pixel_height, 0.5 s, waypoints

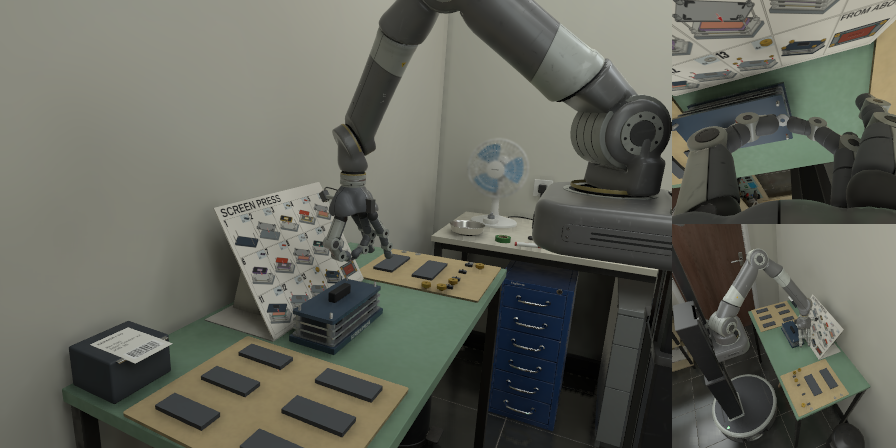R 43 356 1083, 1 100 1, 72 -1 69, 9, tips 0 -19 158, 30 100 173, 0 14 160, -30 101 173. Base. Camera 481, 0 24 97, 100 -2 0

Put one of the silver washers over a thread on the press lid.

R347265106499500500491t500503498i500500500m500496498r500500500 B500500500
